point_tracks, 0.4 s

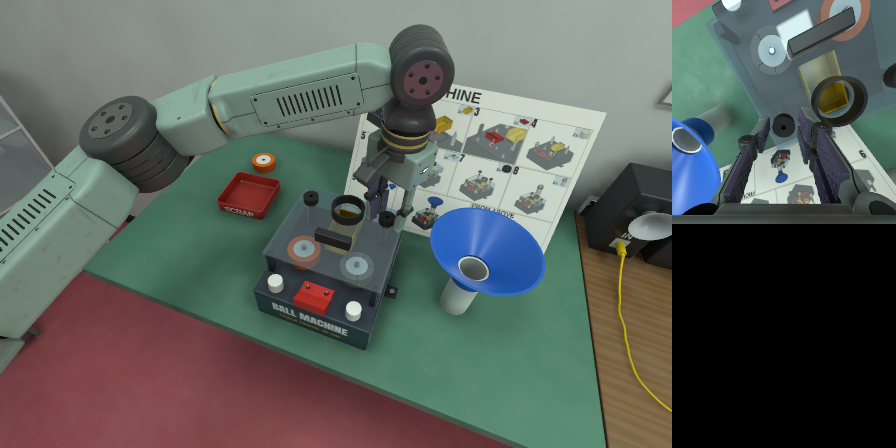R 87 -15 566, -3 66 75, -70 -55 46, 36. Base. Camera 556, 3 -67 -75
0: (399.0, 155.4, 0.477)
1: (399.9, 222.9, 0.554)
2: (374.3, 205.0, 0.579)
base: (0.000, 0.000, 0.000)

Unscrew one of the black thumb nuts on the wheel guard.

0: (399.0, 155.4, 0.477)
1: (396.9, 220.6, 0.556)
2: (377.1, 207.0, 0.576)
